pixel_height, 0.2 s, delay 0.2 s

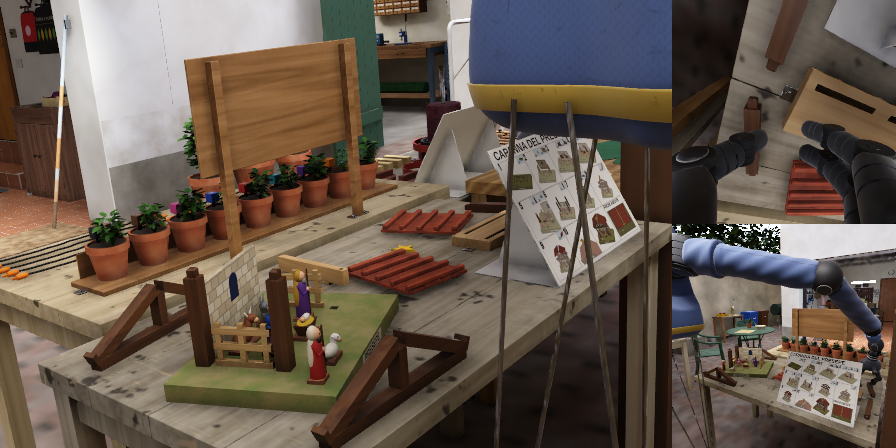R 432 468 1927, -27 96 5, -37 -6 -93, 37, tips 0 -30 176, 15 29 178, -15 29 178. Base. Camera 554, -2 26 96, 100 9 0

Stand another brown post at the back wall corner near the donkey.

R524188065504506499501i500500500m500500500 B500500500
